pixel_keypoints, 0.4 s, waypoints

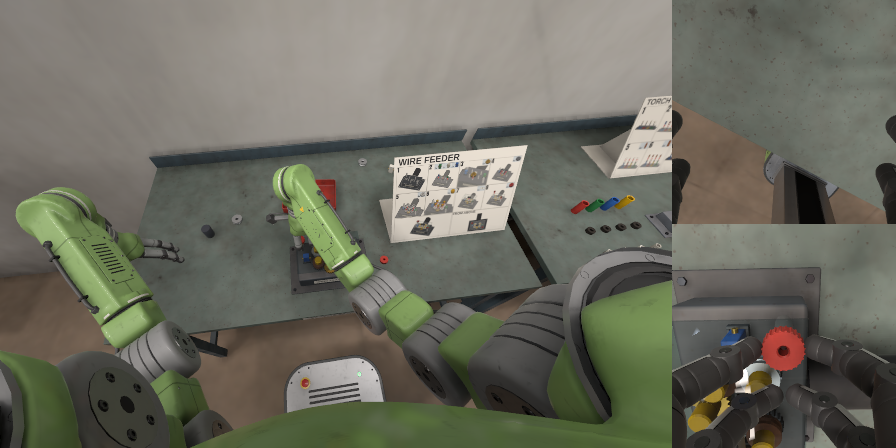R -91 44 802, 0 53 85, -13 -84 53, 25, tips 18 -21 146, 18 20 147, -18 8 147, -18 -9 147. L -473 116 666, 0 53 85, 80 -51 32, 126, tips 18 74 147, 18 -74 147, -18 -74 147, -18 74 147. Base. Head -8 58. Camera 830, 0 -53 -85

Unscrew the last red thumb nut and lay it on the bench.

R465487500470526507469515493t500533482i500453470m500457466r500543466 L279536499341544499282593499 B500500500 E499499
